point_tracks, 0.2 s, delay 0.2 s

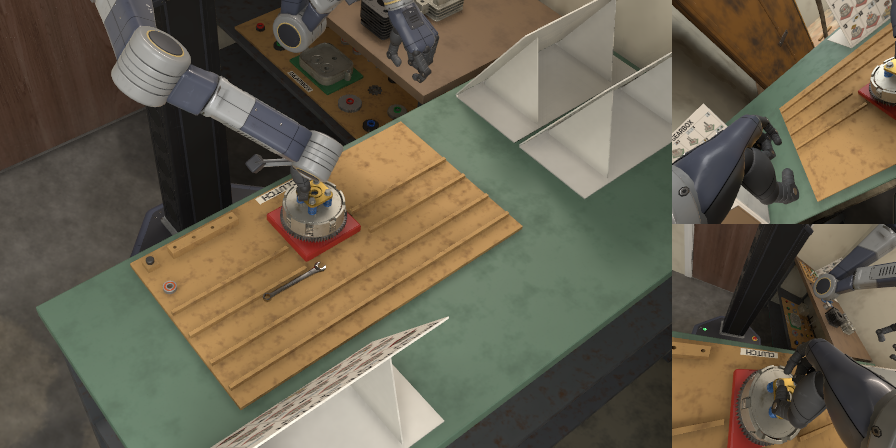R -67 -70 1614, -4 62 79, -13 -78 61, 9, tips 17 30 106, 18 64 108, 7 43 74, -10 40 66, -21 39 60. L 142 -302 1705, -3 65 76, -62 -61 49, 24, tips 16 -20 106, 16 -74 108, 6 -44 74, -10 -40 66, -22 -39 59. Base. Camera 1303, 3 -65 -76
0: (300.0, 142.3, 1.519)
1: (300.4, 191.8, 1.605)
2: (298.9, 180.4, 1.622)
3: (0.017, 0.030, 0.106)
4: (0.018, 0.064, 0.108)
5: (0.007, 0.043, 0.074)
6: (-0.010, 0.040, 0.066)
7: (-0.021, 0.039, 0.060)
10: (411.7, 23.1, 1.614)
11: (398.4, 66.9, 1.716)
12: (412.8, 78.4, 1.694)
13: (0.016, -0.020, 0.106)
14: (0.016, -0.074, 0.108)
15: (0.006, -0.044, 0.074)
16: (-0.010, -0.040, 0.066)
17: (-0.022, -0.039, 0.059)
base: (0.000, 0.000, 0.000)

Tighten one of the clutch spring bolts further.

0: (301.2, 145.2, 1.525)
1: (301.7, 194.4, 1.611)
2: (299.6, 182.9, 1.628)
4: (0.017, 0.064, 0.108)
5: (0.007, 0.044, 0.074)
10: (411.4, 23.1, 1.614)
11: (398.1, 66.8, 1.716)
12: (412.6, 78.4, 1.694)
16: (-0.010, -0.041, 0.066)
17: (-0.021, -0.039, 0.060)
